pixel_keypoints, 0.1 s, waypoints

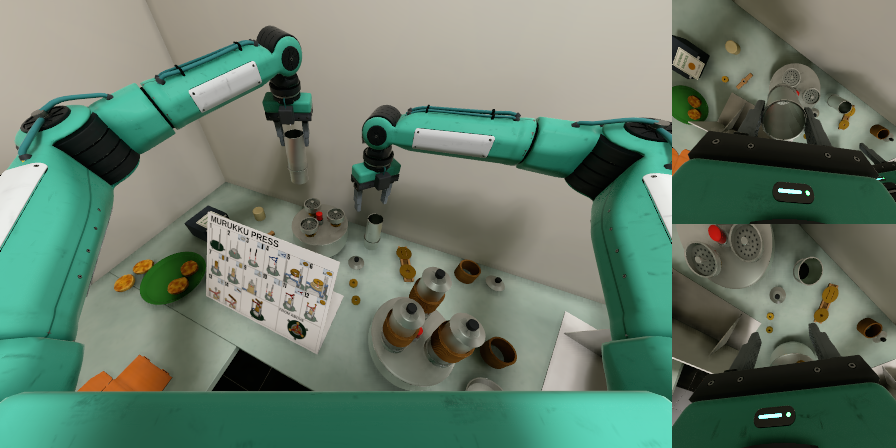R 97 -60 620, 0 68 73, 93 -27 25, 71. L -115 -233 626, -1 55 84, 100 2 -1, 56. Base. Head 0 47. Camera 720, 0 -68 -73

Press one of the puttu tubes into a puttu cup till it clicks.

R552406474528472472559457481 L462329584478387572457387572 B500501501 E498501
